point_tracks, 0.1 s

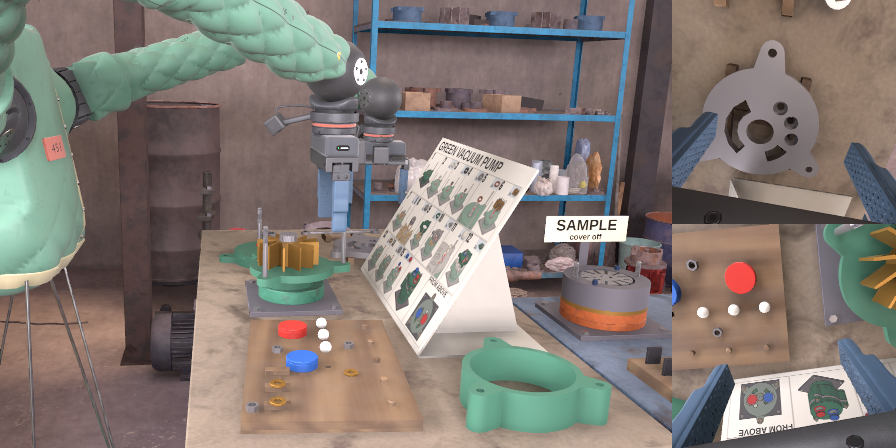R -6 -12 1020, -3 97 22, -23 -22 95, 84. L 85 -57 1483, -3 97 22, 99 1 13, 102. Camera 389, 3 -98 -22
0: (333.0, 132.8, 0.993)
1: (339.0, 222.8, 0.971)
2: (323.2, 207.6, 1.069)
10: (377.3, 140.1, 1.456)
11: (402.6, 196.7, 1.491)
12: (346.3, 196.1, 1.475)

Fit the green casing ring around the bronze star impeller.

0: (353.1, 143.9, 0.948)
1: (359.7, 238.4, 0.925)
2: (342.4, 221.7, 1.024)
10: (377.4, 140.3, 1.457)
11: (402.7, 196.9, 1.491)
12: (346.4, 196.2, 1.476)
